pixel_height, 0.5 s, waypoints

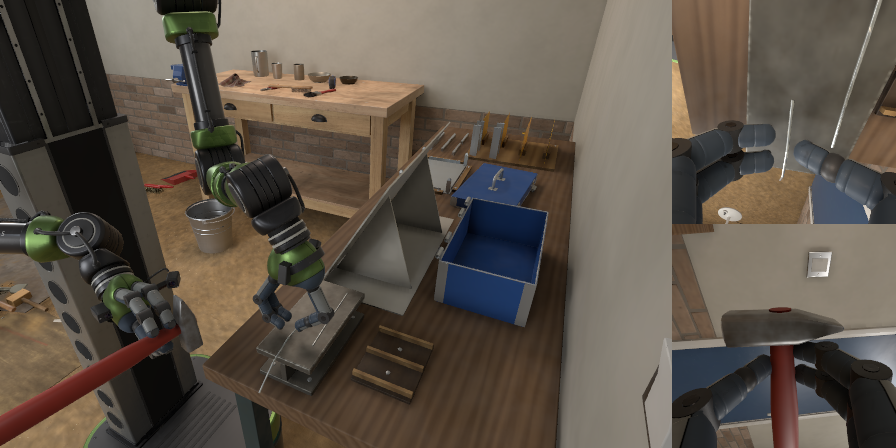R -236 391 399, 72 -10 -69, -3 -99 12, 14, tips 0 -17 145, 12 14 146, -12 14 146. L -80 474 497, -13 99 -12, 91 7 -41, 14, tips 0 16 129, 12 -15 130, -12 -14 131. Base. Camera 551, -1 50 87, 100 2 0

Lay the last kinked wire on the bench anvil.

R160333160500500500486t500526487i500475488m500478489 L291332065500500500499t500500500i500500500m500500500 B500500500
